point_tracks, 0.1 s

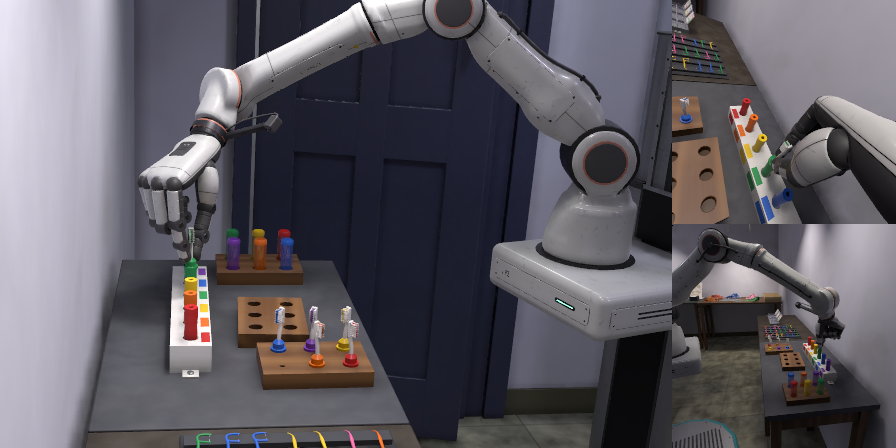R -242 43 1486, 3 100 9, -58 9 -81, 0, tips 23 54 176, 23 76 178, 9 63 90, -14 61 80, -31 59 73. Base. Camera 588, 6 -96 -28
0: (184.4, 175.7, 1.475)
1: (191.6, 248.4, 1.494)
2: (183.0, 249.8, 1.478)
3: (0.023, 0.054, 0.176)
4: (0.023, 0.076, 0.178)
5: (0.009, 0.063, 0.090)
6: (-0.014, 0.061, 0.080)
7: (-0.031, 0.059, 0.073)
base: (0.000, 0.000, 0.000)

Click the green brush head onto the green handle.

0: (183.2, 177.2, 1.473)
1: (191.3, 249.8, 1.493)
2: (182.6, 251.4, 1.477)
3: (0.023, 0.053, 0.176)
4: (0.023, 0.077, 0.178)
5: (0.009, 0.064, 0.089)
6: (-0.015, 0.061, 0.079)
7: (-0.031, 0.059, 0.072)
